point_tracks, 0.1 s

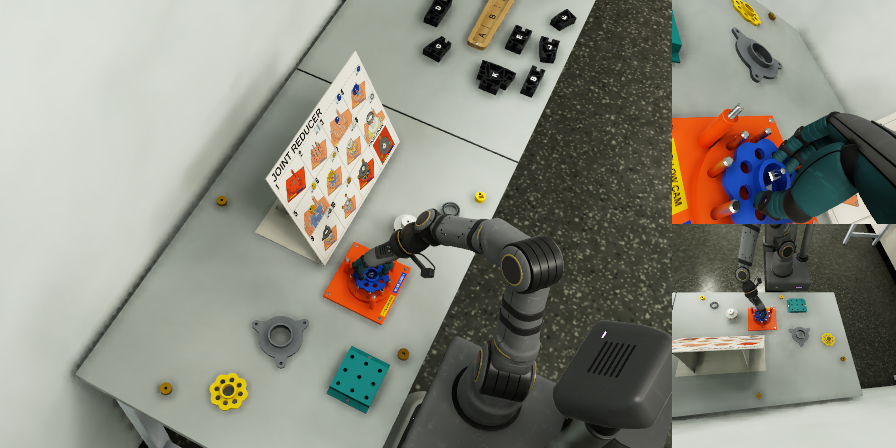R 83 114 1732, -10 50 86, -99 2 -13, 29, tips 13 18 105, 18 60 106, 3 60 105. Base. Camera 1598, 4 -50 -86
0: (378.8, 248.3, 1.628)
1: (381.5, 272.4, 1.735)
2: (360.5, 273.1, 1.728)
3: (0.013, 0.018, 0.105)
4: (0.018, 0.060, 0.106)
5: (0.003, 0.060, 0.105)
base: (0.000, 0.000, 0.000)

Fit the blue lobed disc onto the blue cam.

0: (375.8, 247.2, 1.630)
1: (377.6, 272.3, 1.734)
2: (362.9, 273.0, 1.731)
3: (0.013, 0.027, 0.103)
4: (0.017, 0.053, 0.104)
5: (0.003, 0.058, 0.104)
